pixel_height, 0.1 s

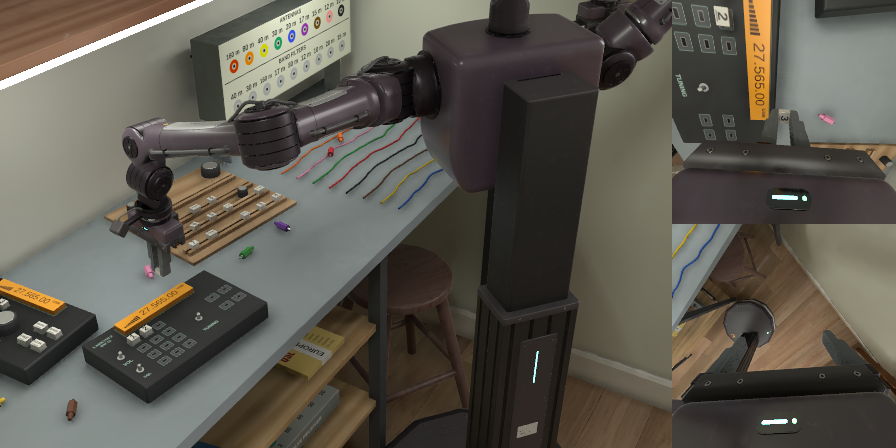R 586 709 1843, 0 100 0, 95 0 31, 110. L -369 940 1352, -5 100 7, -77 -8 64, 15. Base. Camera 1038, -1 53 85, 100 3 0

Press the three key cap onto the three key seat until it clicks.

R597053329500500500500 L157285094497499498485 B500500500
